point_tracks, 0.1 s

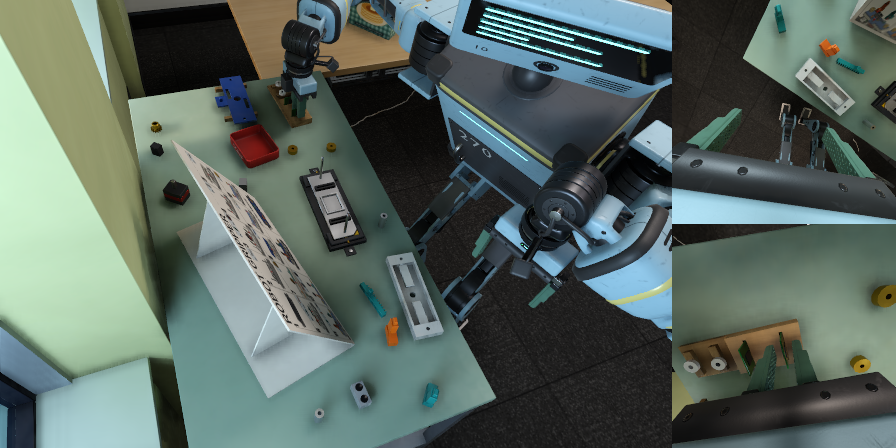R -101 -308 1239, -9 58 81, 44 75 -49, 23. L 286 83 770, -9 58 81, -65 -65 39, 110. Base. Camera 874, 9 -58 -81
0: (298.8, 70.3, 1.142)
1: (294.3, 103.2, 1.250)
2: (300.7, 113.3, 1.228)
10: (538.5, 232.8, 0.672)
11: (476.2, 246.9, 0.795)
12: (538.4, 301.0, 0.744)
base: (0.000, 0.000, 0.000)

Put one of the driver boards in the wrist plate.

0: (298.9, 70.1, 1.142)
1: (294.5, 103.1, 1.249)
2: (300.8, 113.2, 1.228)
10: (538.6, 232.8, 0.672)
11: (476.3, 246.9, 0.795)
12: (538.5, 301.0, 0.744)
